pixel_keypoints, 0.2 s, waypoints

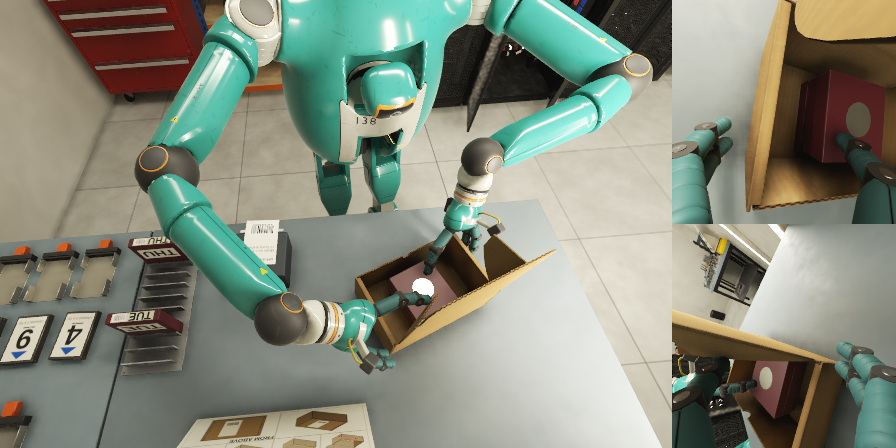R 116 186 569, 82 25 52, -44 85 28, 117, tips 0 -69 145, 12 65 146, -12 65 147. L 249 76 721, -7 84 53, -82 26 -52, 114, tips 0 67 145, 12 -65 147, -12 -65 146. Base. Camera 717, -3 -53 -85

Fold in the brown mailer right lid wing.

R521682519593625489565702526t500501500i500499501m500499500 L625482505593565514628539500t500492503i500500500m500501500 B500500500
